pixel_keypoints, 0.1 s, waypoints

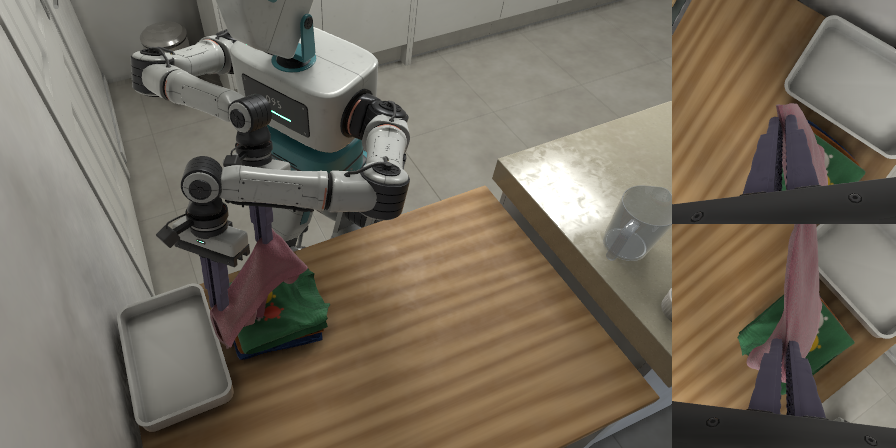R -149 24 1098, 3 87 49, -89 -21 42, 6. L -219 145 1001, -2 84 55, -89 -26 37, 5. Base. Camera 1952, -2 -63 -78

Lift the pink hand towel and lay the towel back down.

R422437499432518501424515499 L376536500379611499388615501 B500500496
